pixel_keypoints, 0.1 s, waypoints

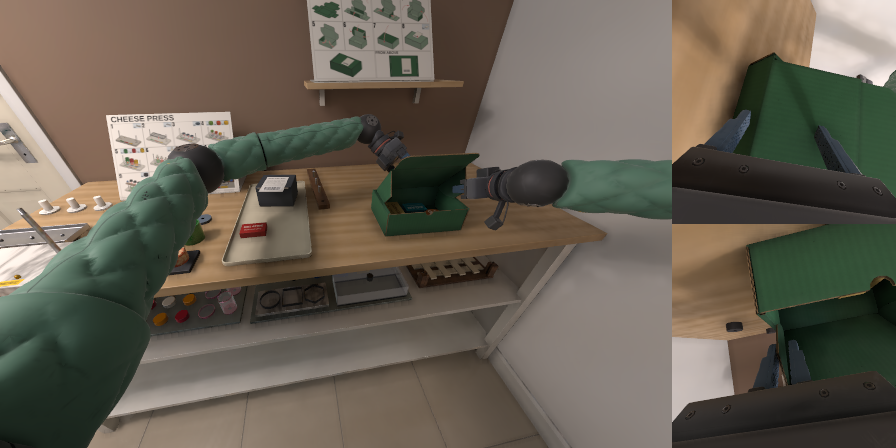R 351 -98 629, -13 -11 99, -99 11 -11, 15. L 235 -145 705, 65 76 -6, 9 -16 -98, 90. Base. Camera 1236, 0 -82 -57

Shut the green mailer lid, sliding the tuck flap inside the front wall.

R658443502629446502617447502 L548389499582421494565441507 B500500500
